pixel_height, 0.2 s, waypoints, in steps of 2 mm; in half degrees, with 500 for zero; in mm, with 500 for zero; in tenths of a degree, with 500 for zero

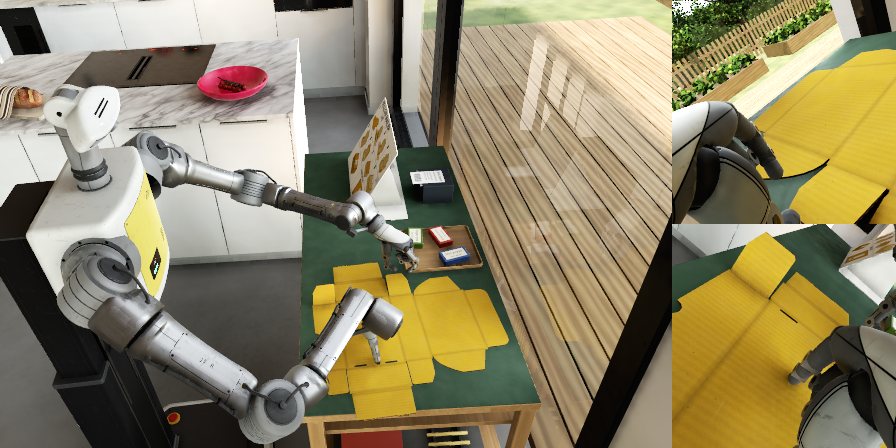R 34 1133 940, 1 100 2, -11 -1 99, 75, tips 8 -13 132, 16 110 135, 6 47 80, -11 44 72. L 138 1111 1182, 14 96 -24, -90 22 38, 16, tips 17 -31 121, 17 -79 124, 7 -47 81, -11 -44 71. Base. Camera 1967, -3 61 79, 100 5 0

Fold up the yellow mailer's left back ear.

R369344410498500500485t501508502i500488502m500500500r500500500 L400276415499499498507t499508501i500500500m500500500r500500500 B500501501
